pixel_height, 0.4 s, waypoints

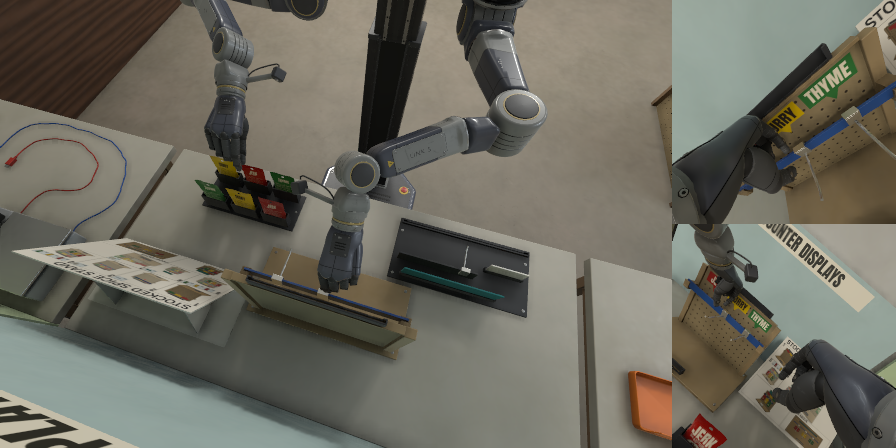R -216 577 441, -3 91 -42, -6 -42 -91, 5, tips 15 32 125, 16 61 125, 6 44 75, -10 40 66, -21 39 60. L -4 635 183, 3 98 -18, 28 17 95, 10, tips 15 -29 124, 18 -65 126, 7 -42 70, -10 -41 61, -22 -41 55. Base. Camera 874, 0 90 44, 100 0 0

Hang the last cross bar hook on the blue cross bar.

R240161297500500500499t500500500i499500500m500500500r500500500l500500500 L396267192500499504503t500501500i498498499m499499503r500500504l501502504 B500500500
